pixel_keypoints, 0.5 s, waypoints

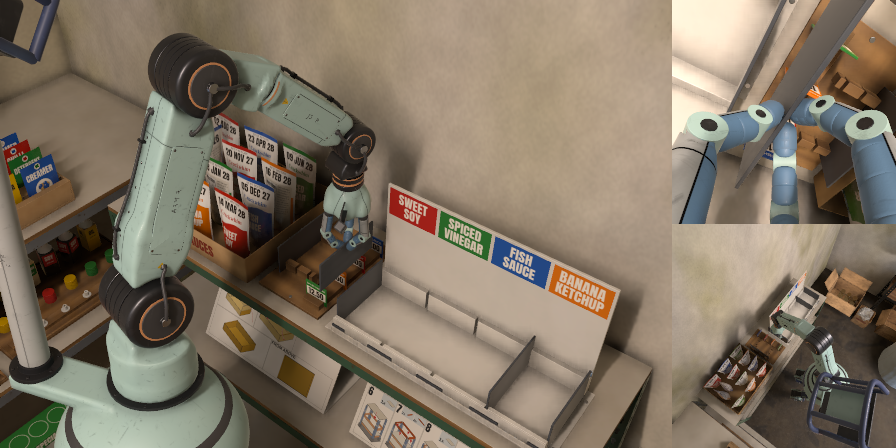R 22 36 1490, 0 76 65, -77 -41 48, 6, tips 0 -8 146, 10 7 145, -10 7 146. Base. Camera 1146, -1 -77 -64

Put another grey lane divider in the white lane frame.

R578528418578605423569598422t500512494i498493497m502493498 B500500500
